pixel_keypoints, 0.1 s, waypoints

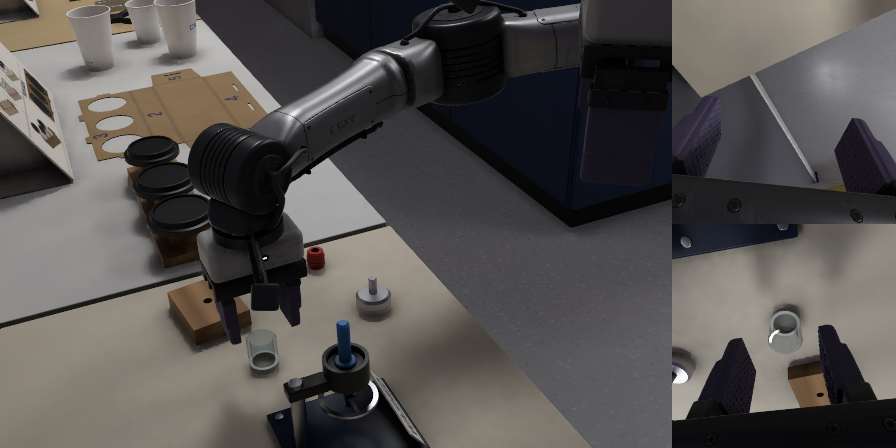R -79 96 849, 6 86 51, -92 25 -31, 53. L 178 -64 526, 4 84 53, 23 -53 82, 94. Camera 591, -6 -85 -52

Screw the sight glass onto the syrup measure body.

R413519523458647521393677522 L802104500770300500776414500
